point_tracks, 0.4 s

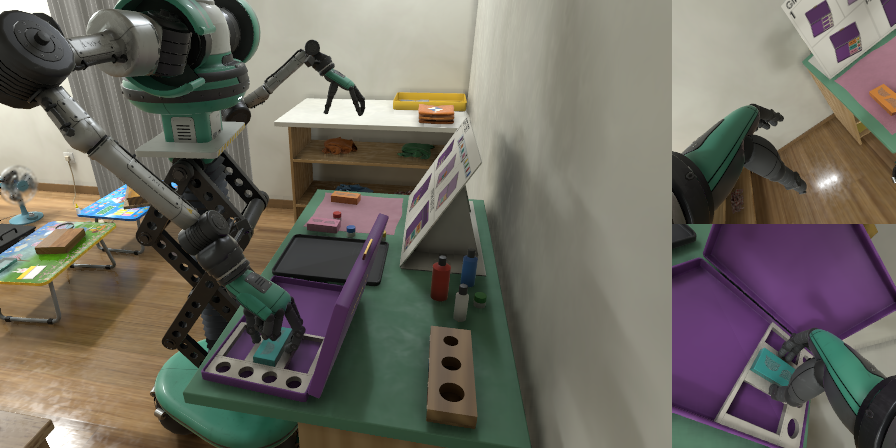R -109 201 782, 0 93 37, 96 11 -26, 48, tips 15 15 124, 24 78 125, 6 78 125, -10 42 57, -22 41 52. L 24 -379 1512, 2 89 45, -97 -9 22, 96, tips 15 12 123, 21 -106 124, 4 -106 125, -13 -107 122, -28 -104 102. Base. Camera 1358, -2 -90 -45
0: (268.7, 277.7, 0.737)
1: (254.6, 335.2, 0.791)
2: (290.5, 341.9, 0.773)
3: (0.015, 0.015, 0.124)
4: (0.024, 0.078, 0.125)
5: (0.006, 0.078, 0.125)
6: (-0.010, 0.042, 0.057)
7: (-0.022, 0.041, 0.052)
10: (342.0, 73.2, 1.457)
11: (325.6, 109.7, 1.524)
12: (359.2, 111.0, 1.499)
13: (0.015, 0.012, 0.123)
14: (0.021, -0.106, 0.124)
15: (0.004, -0.106, 0.125)
16: (-0.013, -0.107, 0.122)
17: (-0.028, -0.104, 0.102)
base: (0.000, 0.000, 0.000)

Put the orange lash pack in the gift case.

0: (280.5, 245.2, 0.773)
1: (254.9, 300.1, 0.834)
2: (314.1, 309.6, 0.804)
3: (0.015, -0.012, 0.124)
4: (0.024, 0.105, 0.124)
5: (0.006, 0.106, 0.125)
6: (-0.010, 0.041, 0.063)
7: (-0.022, 0.040, 0.058)
10: (342.0, 73.2, 1.458)
11: (325.6, 109.7, 1.525)
12: (359.2, 111.0, 1.499)
